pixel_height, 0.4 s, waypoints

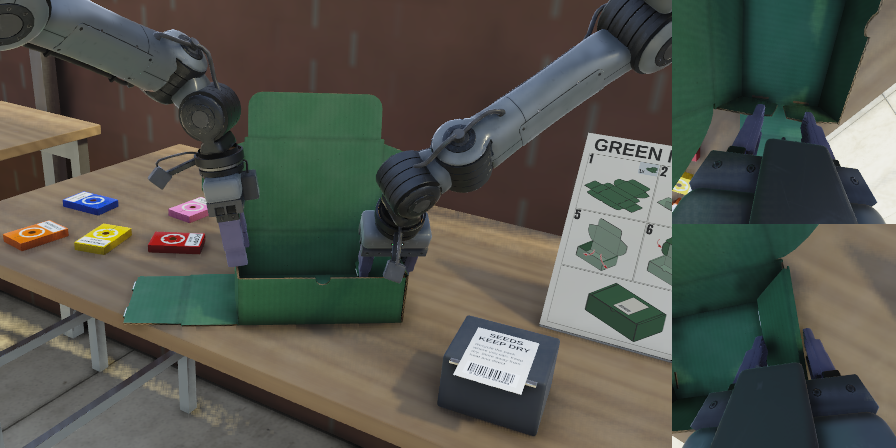R 97 473 949, -6 86 51, 99 0 11, 52. L -124 437 926, 17 98 0, 8 -1 -100, 53. Base. Camera 525, 2 39 92, 100 -5 0

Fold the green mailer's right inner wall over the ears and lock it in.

R389280032498501499460 L237257076499500500502 B500500500
